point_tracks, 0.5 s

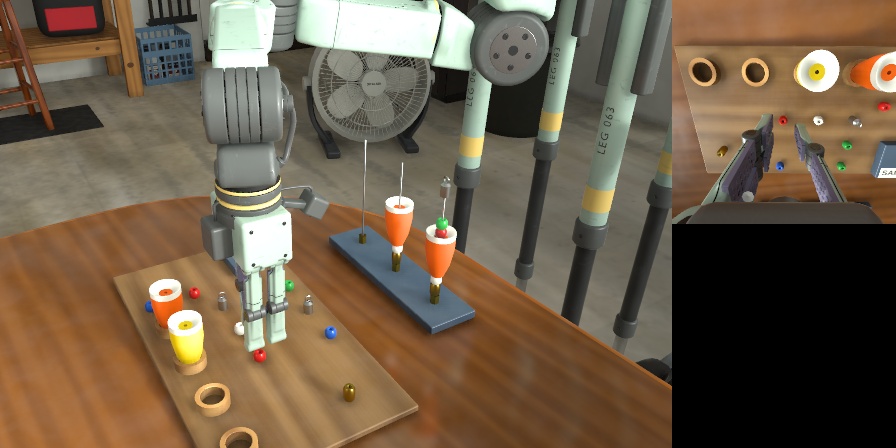R -86 106 695, -1 87 49, -51 -43 75, 27. Base. Camera 1258, 1 -87 -49
0: (249.9, 224.6, 0.635)
1: (265.4, 331.6, 0.677)
2: (247.5, 308.1, 0.712)
base: (0.000, 0.000, 0.000)

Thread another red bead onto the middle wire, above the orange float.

0: (251.8, 246.7, 0.648)
1: (265.9, 349.8, 0.690)
2: (249.4, 327.4, 0.723)
